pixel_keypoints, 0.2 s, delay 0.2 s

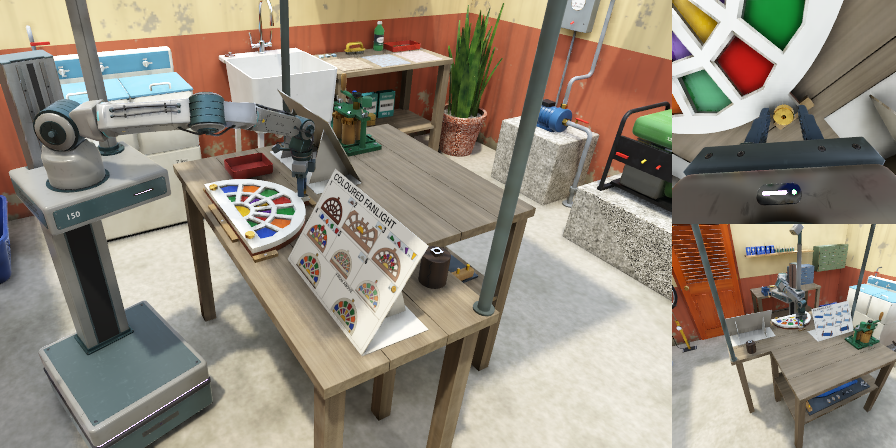R -117 -117 1727, -2 85 52, 12 -51 85, 40. Base. Camera 870, 3 -85 -53

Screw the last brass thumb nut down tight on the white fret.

R465400500461450511470446491 B500500500
